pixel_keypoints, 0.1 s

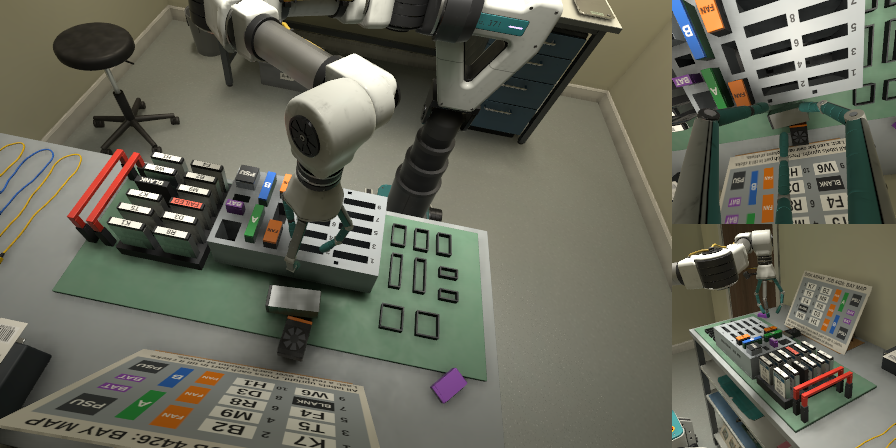R -56 44 630, -16 53 83, 60 72 -35, 53, tips 0 -33 200, 28 16 200, -29 17 200. Base. Camera 1538, 10 -55 -83

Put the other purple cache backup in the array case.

R515521461482553457519593475t500500500i500500500m500500500 B500500500
